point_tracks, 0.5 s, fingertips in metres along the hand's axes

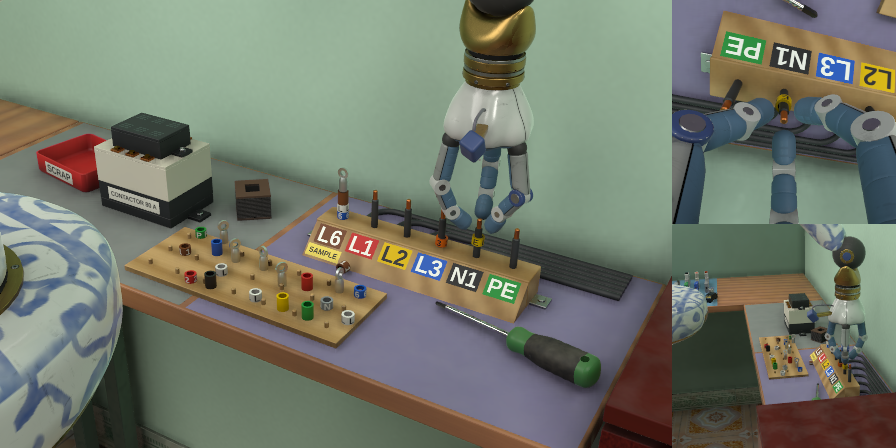R 154 -11 937, 0 88 48, -66 -36 66, 18, tips 0 -17 147, 15 8 147, -15 8 146. Base. Camera 1243, 1 -88 -48
0: (489.2, 106.9, 0.879)
1: (493.1, 219.4, 0.924)
2: (465.8, 206.7, 0.949)
3 thumb: (0.000, -0.017, 0.147)
4 index: (0.015, 0.008, 0.147)
5 middle: (-0.015, 0.008, 0.146)
base: (0.000, 0.000, 0.000)

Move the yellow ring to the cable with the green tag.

0: (487.1, 128.7, 0.891)
1: (491.0, 238.8, 0.936)
2: (464.1, 225.8, 0.961)
